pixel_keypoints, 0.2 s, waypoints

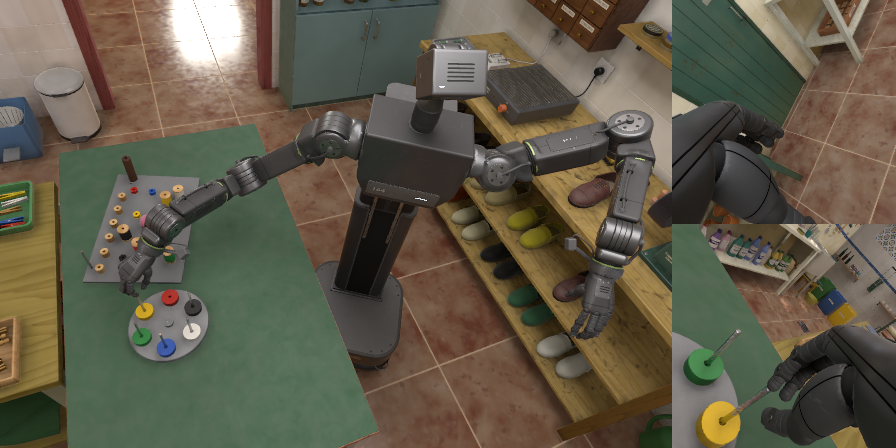R -504 166 1095, -23 68 69, -60 46 -65, 13, tips 12 27 104, 20 52 105, 5 52 106, -8 34 55, -18 33 50. L 534 203 969, -12 59 79, 18 -77 61, 81, tips 13 10 103, 18 -89 104, 3 -90 105, -11 -90 102, -24 -88 86. Base. Camera 1156, 12 -60 -79

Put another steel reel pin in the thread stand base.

R301557515312593516299607512t500500500i500501500m500500500r500500500l500500500 L766594500730603500737663500 B500500500
